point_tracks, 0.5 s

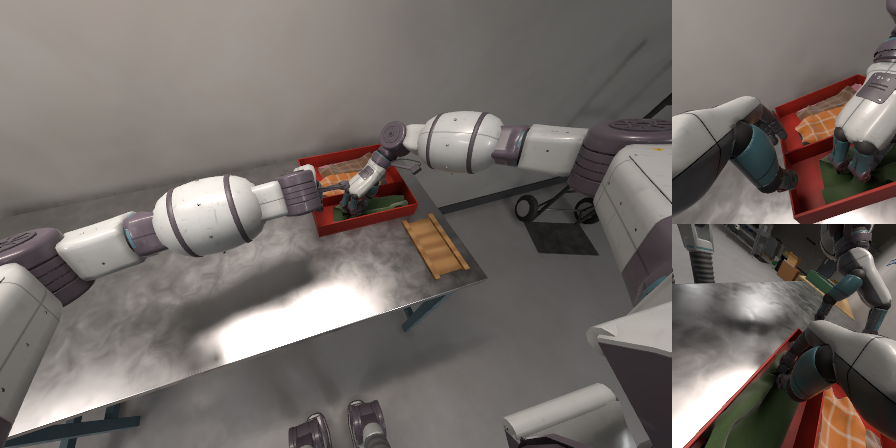R 72 -48 807, -8 63 77, -85 36 -39, 0, tips 23 53 150, 30 71 154, 6 70 153. L -63 -85 744, 15 38 91, 33 85 -41, 60, tips 21 -18 153, 30 -98 155, 6 -98 155. Base. Head -14 54. Camera 673, 0 -58 -81
0: (362.6, 181.6, 0.714)
1: (358.8, 207.7, 0.811)
2: (354.0, 209.7, 0.803)
3: (0.023, 0.053, 0.150)
4: (0.030, 0.071, 0.154)
5: (0.006, 0.070, 0.153)
10: (304.5, 173.7, 0.635)
11: (318.8, 206.3, 0.728)
12: (311.2, 185.7, 0.761)
13: (0.021, -0.018, 0.153)
14: (0.030, -0.098, 0.155)
15: (0.006, -0.098, 0.155)
base: (0.000, 0.000, 0.000)
head: (-0.250, 0.951)

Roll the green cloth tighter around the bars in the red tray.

0: (362.6, 180.6, 0.712)
1: (358.8, 206.9, 0.809)
2: (354.0, 208.9, 0.801)
3: (0.025, 0.076, 0.140)
4: (0.029, 0.050, 0.146)
5: (0.007, 0.061, 0.150)
10: (304.5, 173.7, 0.635)
11: (318.8, 206.3, 0.728)
12: (311.1, 185.7, 0.761)
15: (0.006, -0.099, 0.155)
head: (-0.248, 0.951)
